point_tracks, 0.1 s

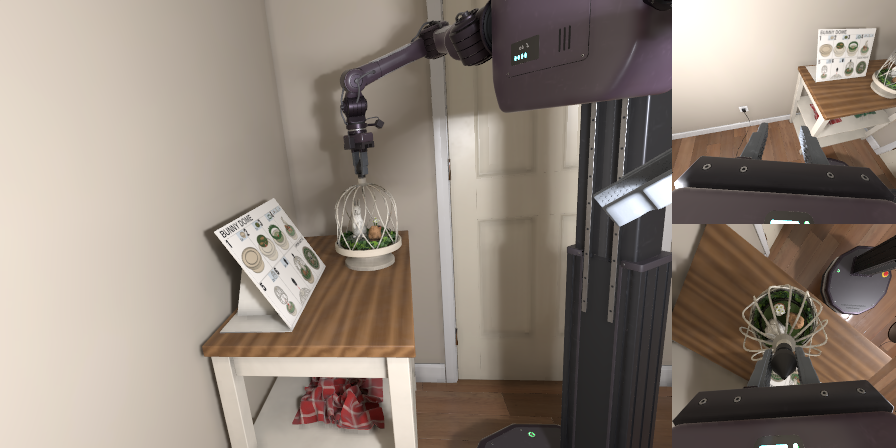R 85 -178 1202, 12 96 24, 50 15 -85, 31. L 263 -20 335, -66 55 52, 45 -26 85, 44. Base. Camera 448, -12 -96 -24
0: (356.5, 133.1, 1.174)
1: (356.1, 169.6, 1.224)
2: (364.7, 170.0, 1.181)
10: (784.0, 110.7, 0.273)
11: (609.6, 195.2, 0.363)
12: (624.6, 209.8, 0.308)
base: (0.000, 0.000, 0.000)

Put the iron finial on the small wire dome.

0: (356.6, 133.0, 1.173)
1: (359.8, 169.4, 1.212)
2: (360.6, 170.0, 1.192)
10: (783.9, 110.7, 0.273)
11: (609.3, 195.0, 0.363)
12: (624.4, 209.7, 0.308)
